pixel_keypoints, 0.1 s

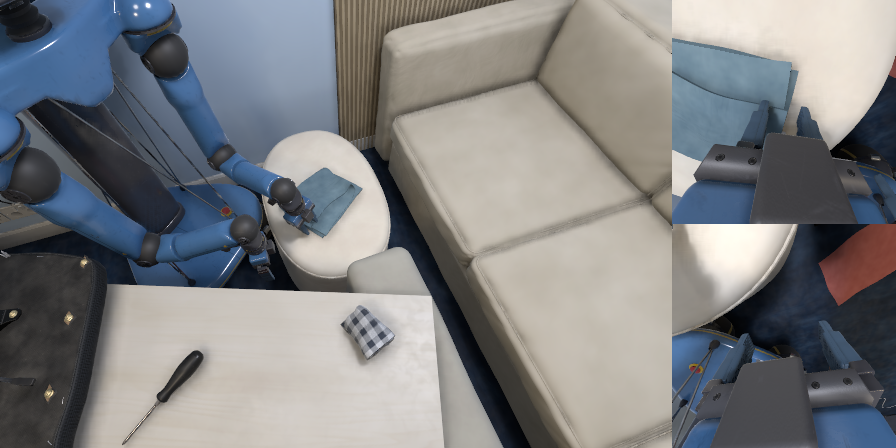R -219 125 1155, 11 50 86, 21 83 -51, 94. L -92 3 1237, 27 45 85, -53 81 -25, 42. Camera 1497, -4 -50 -86

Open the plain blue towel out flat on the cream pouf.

R420532500430542491432572509 L460475500470504504474496496
